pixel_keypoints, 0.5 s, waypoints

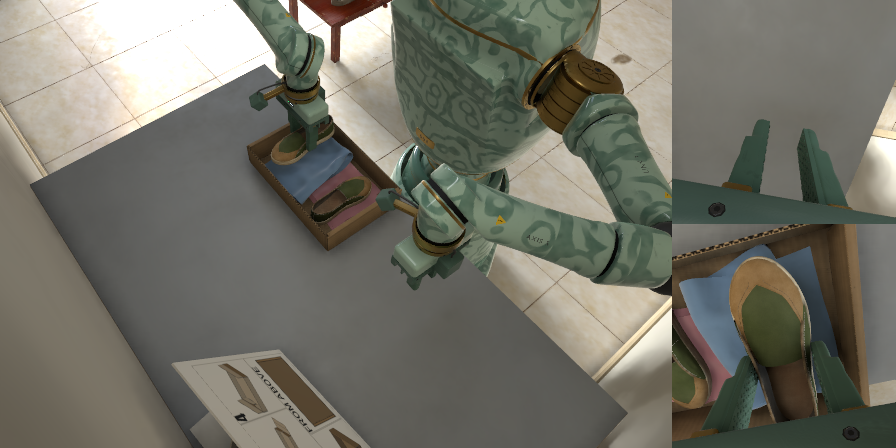R -66 -179 1092, -2 53 85, -61 -68 41, 45. L 135 80 836, -1 52 85, 80 -51 32, 25. Base. Camera 926, 2 -52 -85

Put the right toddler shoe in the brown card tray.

R465315518475390517458365515 L598518500 B500500500
